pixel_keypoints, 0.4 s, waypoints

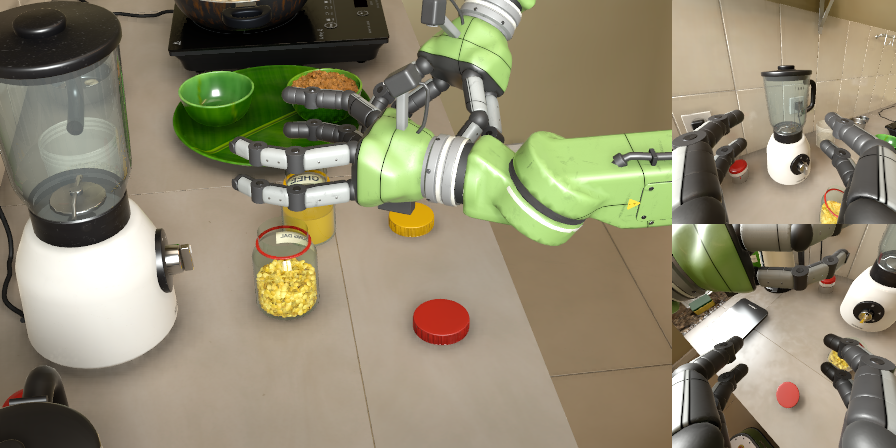R 79 -66 1036, -47 88 -10, -71 -30 64, 89, tips 18 -53 146, 18 53 147, -18 53 147, -18 -53 147. L -57 -77 941, -93 -19 31, 37 -50 78, 90, tips 18 53 147, 18 -53 147, -18 -53 147, -18 53 147. Camera 786, -3 -81 -58

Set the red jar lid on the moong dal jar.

R647206466650405495558354482t500500500i500500500m500500500r500500500 L567414501480346514421427529t500500501i500500500m500500500r500500500
